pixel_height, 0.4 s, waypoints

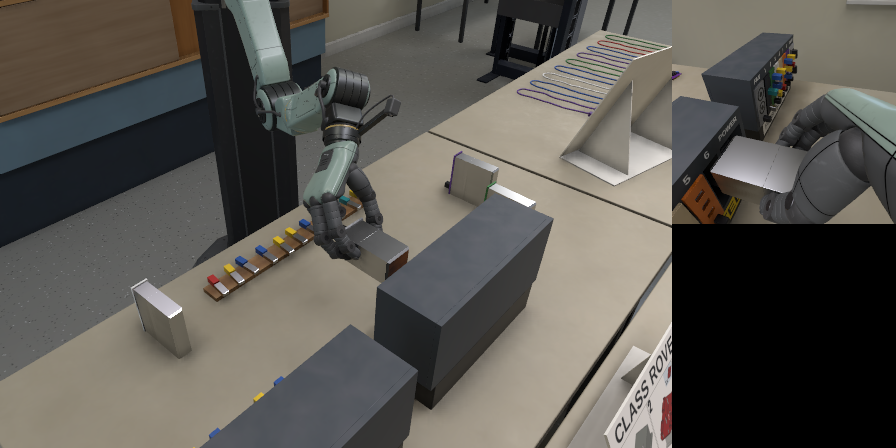R 43 567 704, 43 81 -39, -68 0 -74, 47, tips 19 22 149, 30 88 150, 8 88 149, -14 51 68. Base. Camera 754, 0 60 80, 100 0 0

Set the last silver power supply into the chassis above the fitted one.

R344264163499501500485t504541488i498479495m499480493r500499500 B500500500
